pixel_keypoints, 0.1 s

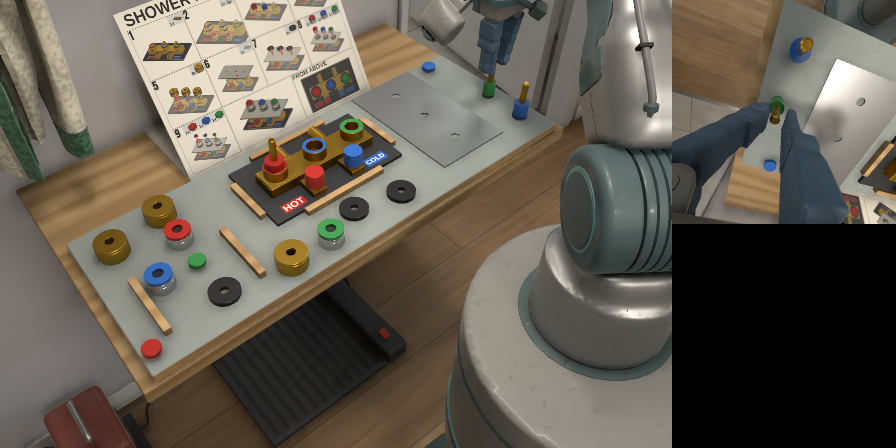R 287 -298 1195, 3 69 73, -76 49 -43, 19. Camera 773, -4 -68 -73

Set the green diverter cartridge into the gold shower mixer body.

R659188513657269512643281512
